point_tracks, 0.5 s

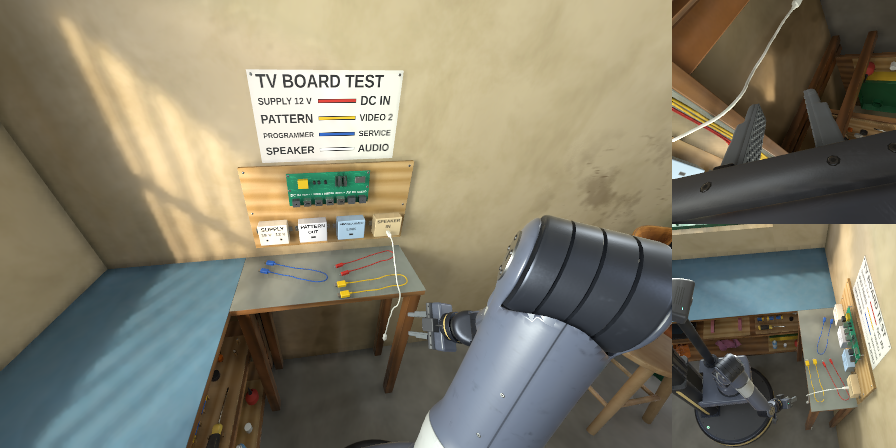R 228 295 660, -44 32 84, -9 91 -40, 40. Base. Head -8 32. Camera 1358, 0 -85 -53
0: (447.3, 325.6, 0.559)
1: (412.0, 312.2, 0.672)
2: (412.9, 334.4, 0.648)
base: (0.000, 0.000, 0.000)
head: (-0.138, 0.558)

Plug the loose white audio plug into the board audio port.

0: (440.4, 345.2, 0.593)
1: (410.7, 328.9, 0.709)
2: (405.6, 348.5, 0.681)
